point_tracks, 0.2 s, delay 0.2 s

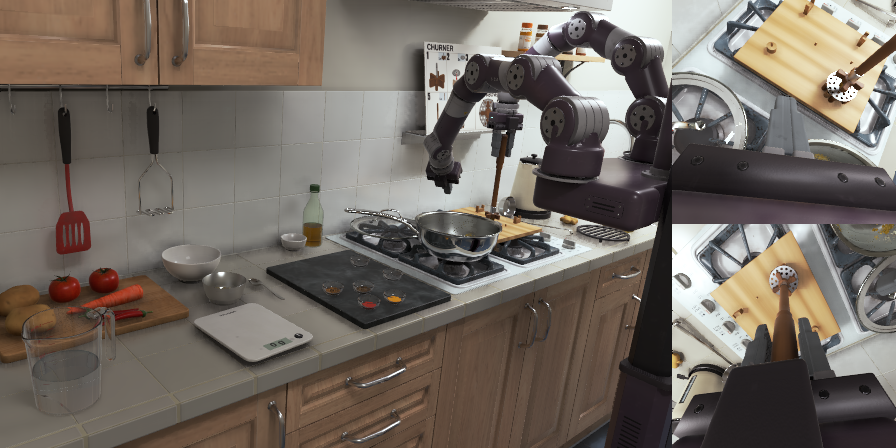R 511 -220 1870, -6 96 28, -95 3 -30, 32. L 345 -109 1858, 28 48 83, 90 17 -41, 0. Base. Camera 603, 6 -96 -29
0: (505.6, 112.7, 1.836)
1: (507.6, 151.9, 1.878)
2: (492.9, 151.8, 1.862)
10: (441.8, 165.7, 1.758)
11: (450.3, 187.9, 1.853)
12: (444.0, 186.9, 1.862)
base: (0.000, 0.000, 0.000)

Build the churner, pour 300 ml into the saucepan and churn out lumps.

0: (505.5, 112.9, 1.837)
1: (505.4, 152.0, 1.877)
2: (495.2, 152.0, 1.864)
10: (441.8, 165.8, 1.758)
11: (450.3, 188.0, 1.854)
12: (444.0, 187.0, 1.862)
